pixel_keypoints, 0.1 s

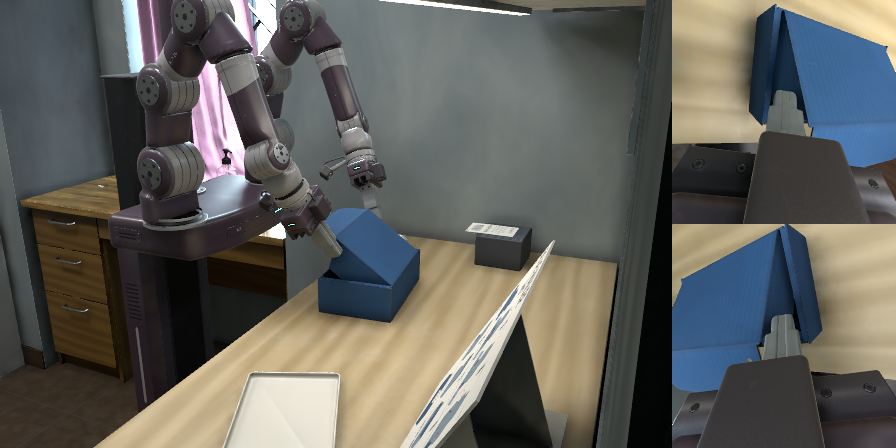R -7 50 1179, 52 74 42, -37 64 -67, 0. L 88 -17 1391, 22 95 -22, -36 -13 -92, 0. Base. Camera 535, -2 -95 -30

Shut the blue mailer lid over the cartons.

R456461483492529483488540482 L532418507541489503545492507 B500500500
